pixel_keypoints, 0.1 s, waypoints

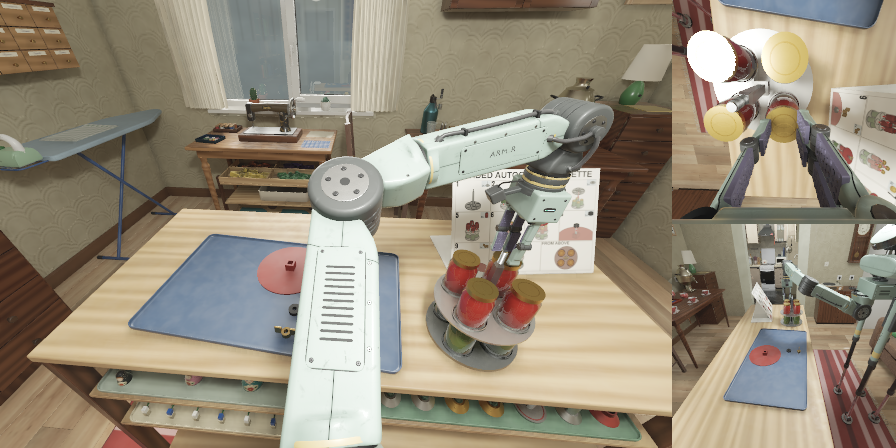R 352 53 540, 0 82 57, 4 -57 82, 33. Base. Camera 564, 0 -82 -57

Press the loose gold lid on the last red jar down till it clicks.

R696461501677549506665527496 B500500500
